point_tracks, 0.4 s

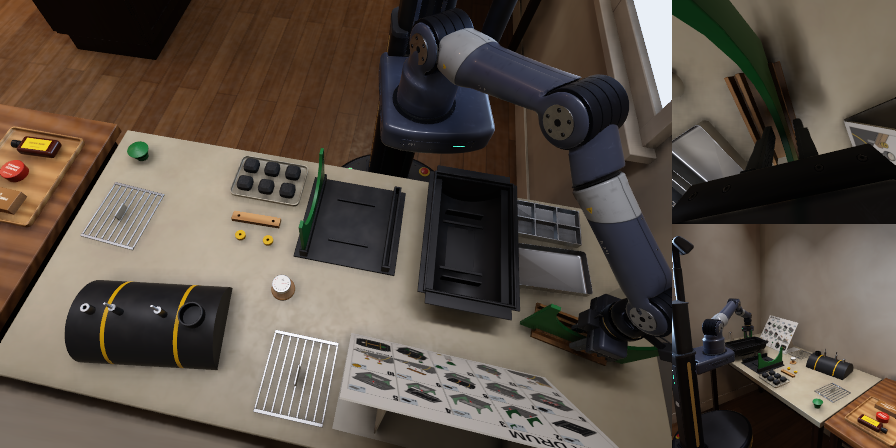R 512 239 809, -2 46 89, -38 81 -44, 29. Base. Camera 1630, 1 -47 -88
0: (615.2, 323.1, 0.703)
1: (578.4, 325.5, 0.820)
2: (575.9, 347.3, 0.798)
base: (0.000, 0.000, 0.000)

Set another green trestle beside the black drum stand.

0: (615.4, 322.8, 0.702)
1: (577.8, 331.6, 0.813)
2: (576.8, 340.5, 0.804)
